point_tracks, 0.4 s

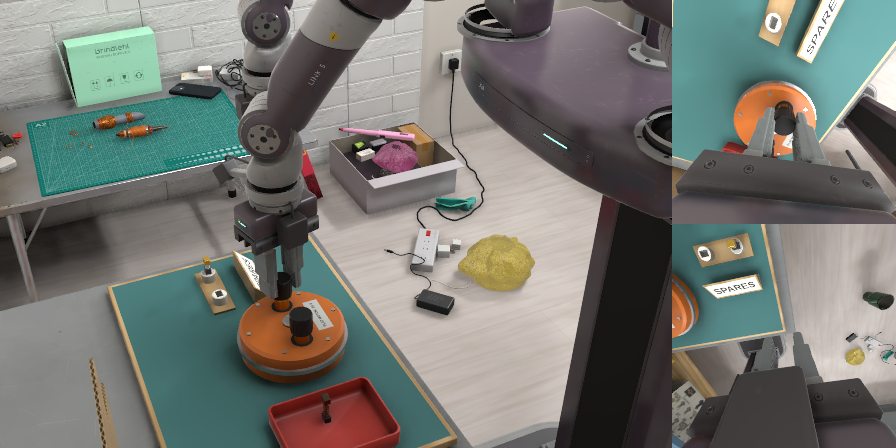R -92 -90 1222, 2 83 56, -40 -50 76, 26. L -72 73 1070, 1 83 55, 79 -35 51, 27. Base. Camera 755, -1 -83 -56
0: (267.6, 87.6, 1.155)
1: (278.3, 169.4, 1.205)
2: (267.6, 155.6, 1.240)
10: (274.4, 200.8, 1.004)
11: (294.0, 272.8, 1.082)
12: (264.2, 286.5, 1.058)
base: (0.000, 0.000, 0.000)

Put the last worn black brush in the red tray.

0: (267.8, 87.5, 1.156)
1: (278.6, 169.3, 1.205)
2: (267.8, 155.5, 1.240)
10: (274.7, 199.8, 1.003)
11: (282.2, 274.1, 1.077)
12: (275.8, 282.9, 1.061)
